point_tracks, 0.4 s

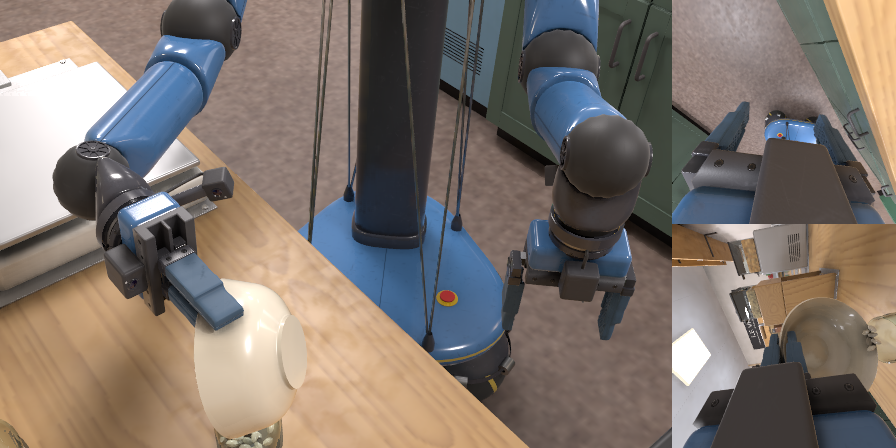R -94 79 648, 64 54 -54, -5 74 67, 12. L 241 104 861, -1 74 67, -99 -9 9, 94. Camera 1557, 1 -74 -67
0: (146.4, 238.3, 0.713)
1: (220.3, 305.9, 0.638)
2: (222.0, 331.1, 0.659)
10: (579.4, 238.1, 0.780)
11: (503.0, 312.3, 0.866)
12: (609.0, 323.0, 0.856)

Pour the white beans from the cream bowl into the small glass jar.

0: (141.4, 240.3, 0.717)
1: (213.7, 309.1, 0.643)
2: (215.9, 325.1, 0.656)
10: (579.6, 237.6, 0.780)
11: (503.2, 311.9, 0.866)
12: (609.1, 322.6, 0.856)
